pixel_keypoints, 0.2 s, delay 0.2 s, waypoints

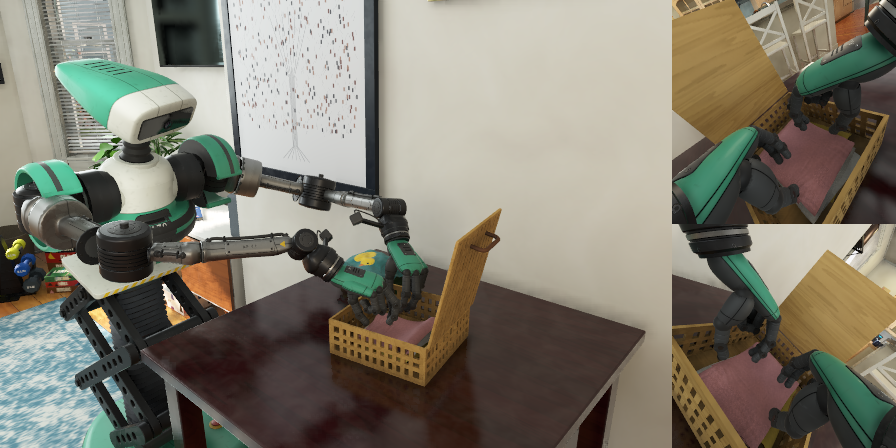R 86 196 1092, 27 92 29, 94 -18 -29, 36, tips 15 21 124, 23 72 126, 7 73 125, -10 40 66, -21 39 59. L 136 174 1169, -15 98 16, -49 -21 84, 36, tips 15 -21 124, 24 -72 126, 6 -73 125, -10 -40 66, -21 -39 59. Camera 1352, -3 -95 -32

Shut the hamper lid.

R523549497524630498553623496t500500500i500501499m500500500l500500499 L567525497550597499567611494t500500500i501499499m500501500r500500500l500500500
